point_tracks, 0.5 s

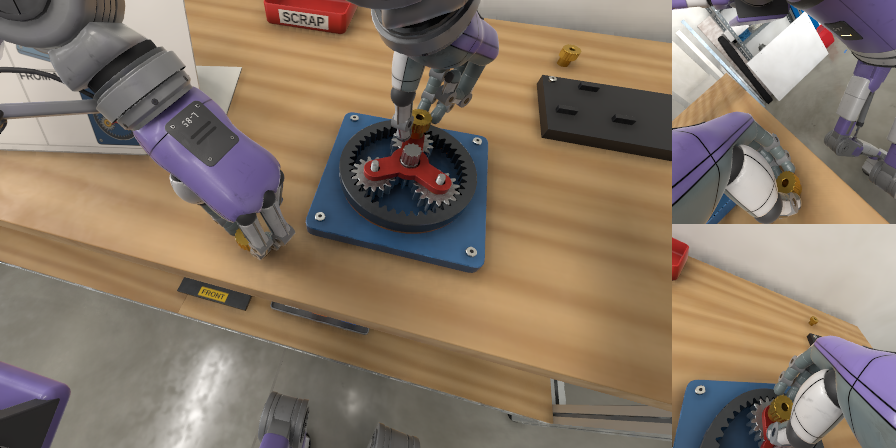R 91 -117 338, 0 50 86, 74 -59 34, 31, tips 13 23 125, 24 68 125, 6 69 125, -10 43 57. L -90 11 317, 0 50 87, -87 -43 25, 20, tips 15 -28 124, 23 -63 125, 7 -63 125, -10 -43 56. Base. Head 15 60. Camera 303, 0 -50 -86
0: (453.9, -10.3, 0.234)
1: (402.2, 127.4, 0.329)
2: (432.0, 105.7, 0.346)
3: (0.013, 0.023, 0.125)
4: (0.024, 0.068, 0.125)
5: (0.006, 0.069, 0.125)
6: (-0.010, 0.043, 0.057)
10: (204.5, 151.9, 0.213)
11: (232.0, 224.9, 0.322)
12: (263.2, 242.2, 0.312)
13: (0.015, -0.028, 0.124)
14: (0.023, -0.063, 0.125)
15: (0.007, -0.063, 0.125)
16: (-0.010, -0.043, 0.056)
base: (0.000, 0.000, 0.000)
head: (0.267, 1.044)

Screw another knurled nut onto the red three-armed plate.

0: (454.2, -10.8, 0.234)
1: (426.0, 132.3, 0.325)
2: (409.6, 101.6, 0.350)
3: (0.015, 0.024, 0.125)
4: (0.024, 0.069, 0.125)
6: (-0.010, 0.041, 0.066)
10: (204.9, 151.0, 0.213)
11: (237.6, 228.1, 0.320)
12: (257.4, 239.3, 0.313)
13: (0.016, -0.040, 0.121)
14: (0.023, -0.057, 0.124)
15: (0.006, -0.057, 0.123)
